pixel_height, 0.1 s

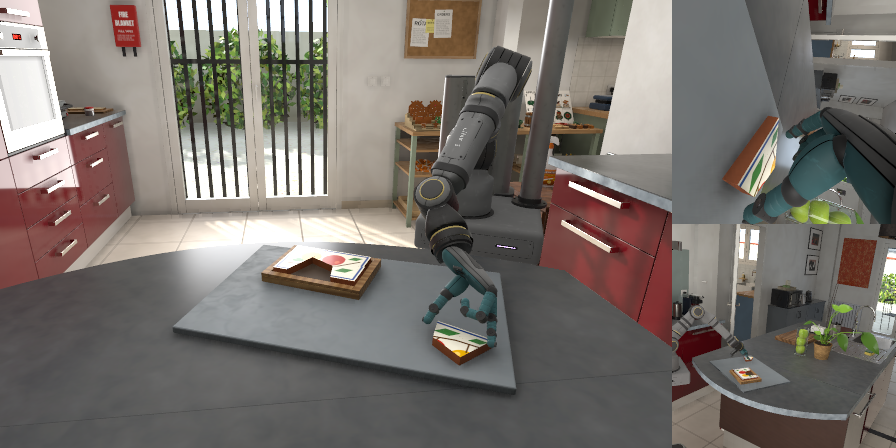R 178 361 547, -42 71 -56, 79 -2 -62, 58, tips 12 -9 103, 13 87 104, 6 36 62. Base. Camera 401, 0 35 94, 100 -1 0

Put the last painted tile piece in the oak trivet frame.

R458329039500500500499t500500500i500500500m500500500 B500500500
